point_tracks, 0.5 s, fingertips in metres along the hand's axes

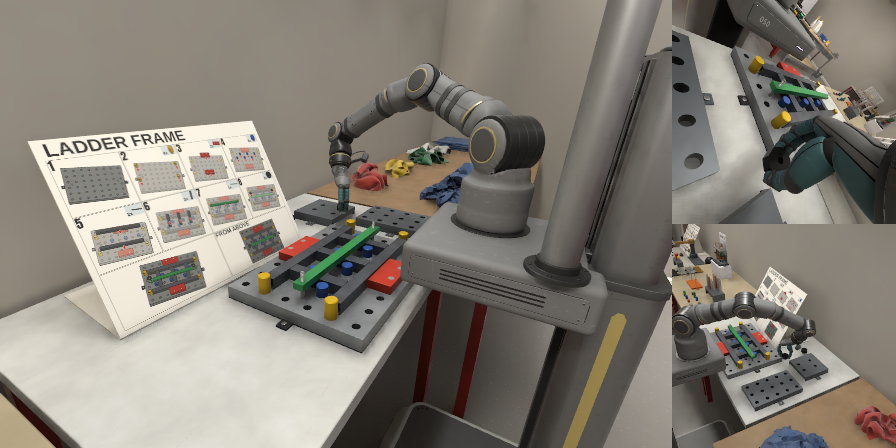R 20 -52 1051, -3 93 38, -1 38 -93, 28, tips 13 18 104, 20 59 105, 5 59 105. Base. Camera 388, 3 -93 -37
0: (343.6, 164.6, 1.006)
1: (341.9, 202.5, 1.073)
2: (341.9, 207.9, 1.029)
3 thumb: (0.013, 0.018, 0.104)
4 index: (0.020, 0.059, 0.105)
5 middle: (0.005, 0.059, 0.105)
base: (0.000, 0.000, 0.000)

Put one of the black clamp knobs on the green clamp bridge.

0: (334.6, 165.8, 0.877)
1: (331.2, 210.0, 0.936)
2: (335.1, 214.3, 0.907)
3 thumb: (0.014, 0.037, 0.099)
4 index: (0.019, 0.049, 0.103)
5 middle: (0.005, 0.050, 0.102)
